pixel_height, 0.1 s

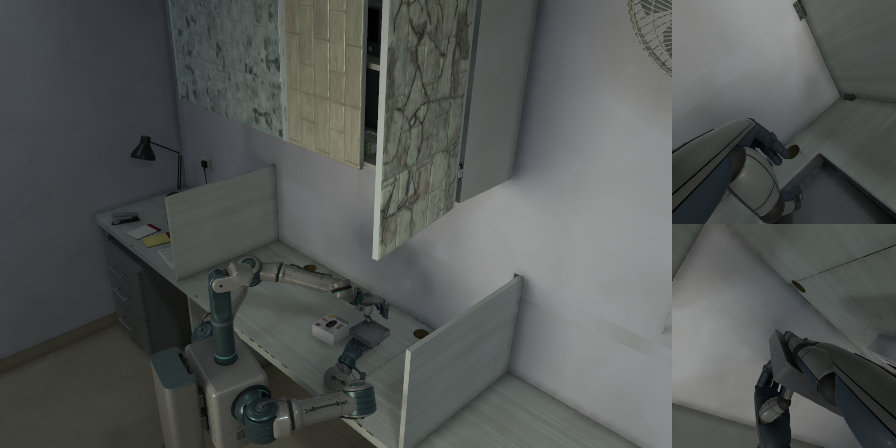R 127 1315 1752, 28 -88 37, 44 47 77, 27, tips 55 104 74, 27 140 93, 5 151 96, -18 142 92, -40 121 81. L 170 1328 1812, 25 97 3, -83 22 -51, 38, tips 15 -21 121, 21 -74 123, 4 -74 123, -13 -75 119, -28 -76 108. Camera 1517, 0 46 89, 100 -1 0

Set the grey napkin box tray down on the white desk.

R368325202t500501500i500500500m500500500r500500500l500500499 L378318189500500500495t500496500i500504500m500505500r500505500l501505500
